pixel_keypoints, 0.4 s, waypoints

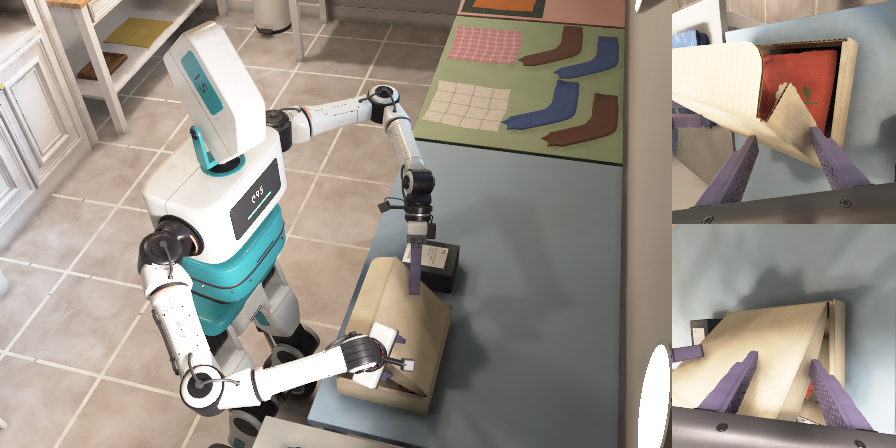R 130 301 1544, 33 20 92, -36 93 -7, 70. L 195 154 1689, -2 99 14, 12 -14 98, 71. Base. Camera 1452, -7 -72 -69

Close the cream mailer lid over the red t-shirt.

R536700510557674509547727509 L574525509574591505571601510 B500500500
